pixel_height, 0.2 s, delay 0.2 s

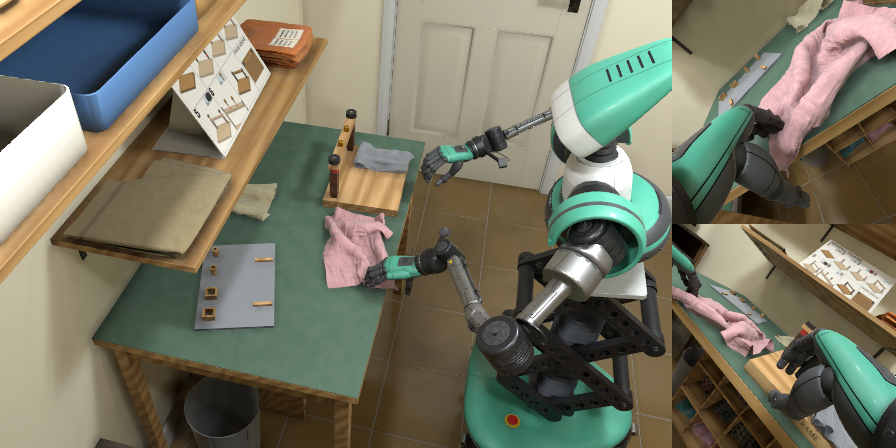R 297 1192 1501, -55 81 -17, -78 -58 -24, 30, tips 15 24 124, 21 69 125, 4 69 125, -13 69 122, -28 71 109. L 150 1284 1163, -21 98 5, 94 22 -25, 92, tips 15 6 124, 21 -100 125, 4 -101 125, -12 -101 121, -28 -99 105. Base. Camera 1286, 0 67 74, 100 0 0

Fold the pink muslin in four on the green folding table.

R432179094500500500501t500500500i500500500m500500500r500500500l499501501 L389282011504500517499t500500500i500500500m500501500r500500500l500498500 B500500500
